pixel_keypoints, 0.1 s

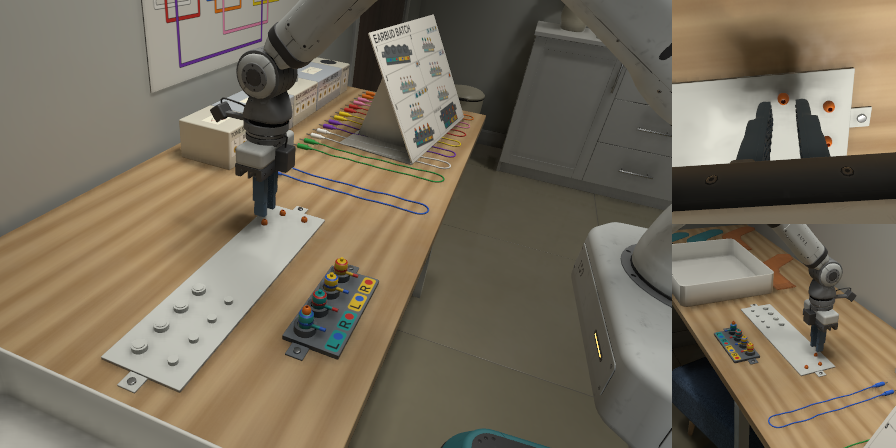R -120 -32 835, -9 85 52, 37 -46 81, 20. Base. Camera 464, 10 -85 -52

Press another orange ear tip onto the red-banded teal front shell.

R430371499423478499434463499 B500500500
